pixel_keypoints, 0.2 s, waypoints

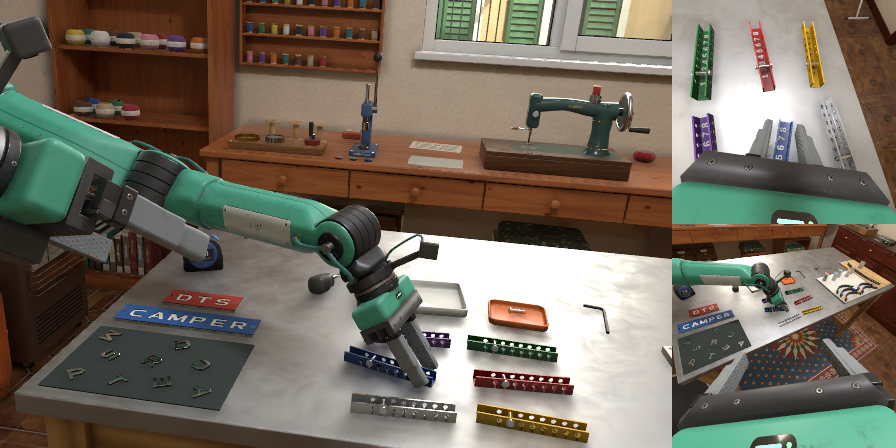R -155 17 483, 55 39 74, 81 -4 -58, 110. L 118 197 832, 49 87 2, -44 27 -86, 34. Camera 469, 5 -94 -33

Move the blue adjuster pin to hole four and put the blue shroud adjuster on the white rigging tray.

R159429500256532500360527500 L542602500579729500591701500
